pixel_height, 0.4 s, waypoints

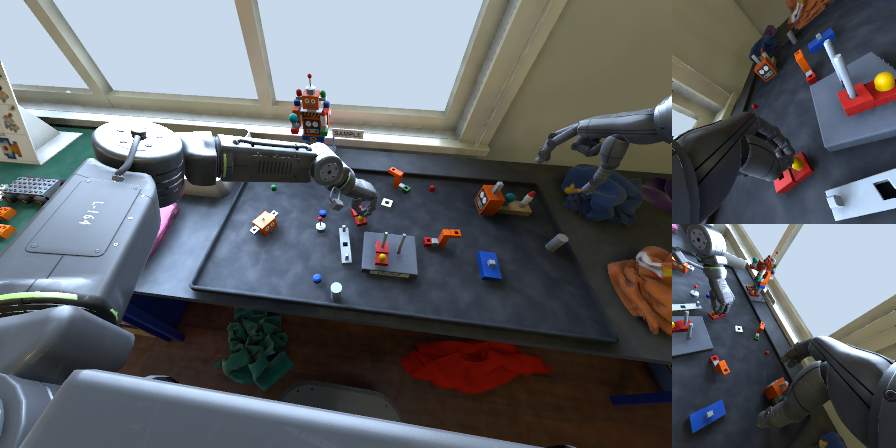R 376 271 320, 0 100 0, -38 0 93, 69, tips 13 -1 105, 20 80 105, 6 80 105, -8 34 55, -18 33 50. L 68 507 430, 1 100 0, -96 1 -29, 0, tips 13 -39 102, 19 -47 105, 5 -46 104, -8 -34 55, -18 -33 49. Base. Camera 552, 0 79 61, 100 0 0

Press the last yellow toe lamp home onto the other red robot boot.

R565170281500500500500t500500500i500500500m500500500r500500501l500499500 L360215035500500500502t499509503i501500501m500499502r500500501l500501501 B500500500
